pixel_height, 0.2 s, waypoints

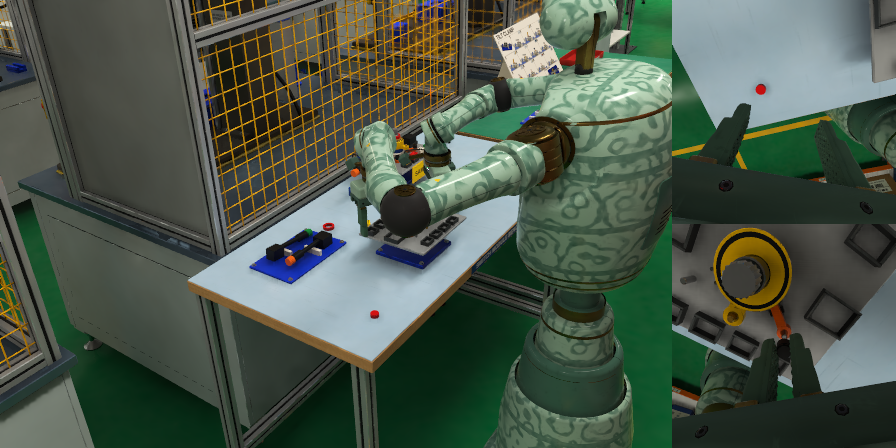R 208 863 1629, -1 100 0, -12 0 99, 13. L 42 780 1378, -1 100 0, 91 1 41, 62. Base. Camera 990, -3 49 87, 100 7 0

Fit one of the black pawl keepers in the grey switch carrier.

R436206120500500501487 L377226211500500500499 B500500500
